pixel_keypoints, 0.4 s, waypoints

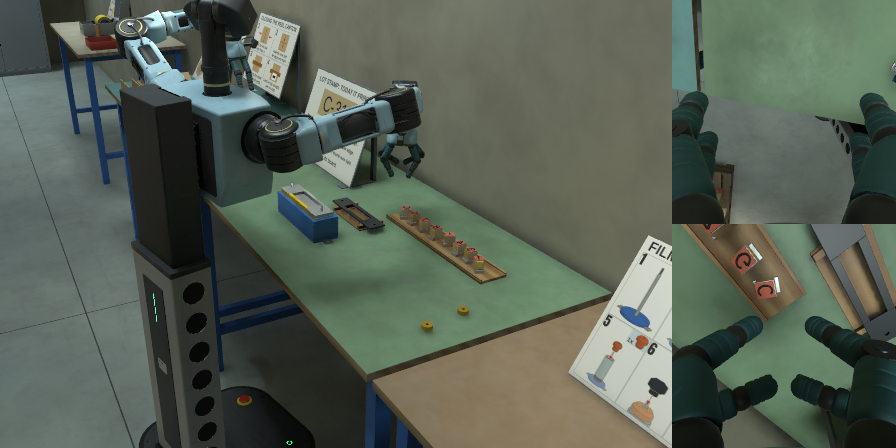R 181 -150 1928, -1 91 42, -99 -7 12, 31, tips 19 -24 131, 19 24 131, -19 13 105, -19 -13 106. L -315 -437 2136, 0 91 42, 63 33 -70, 112, tips 19 66 131, 19 -66 131, -19 -66 131, -19 66 131. Base. Camera 826, 0 -91 -42

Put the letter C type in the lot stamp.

R572385507580446509559446505i500500500m500500500r500500500 L396231500410295500388284500 B500500500
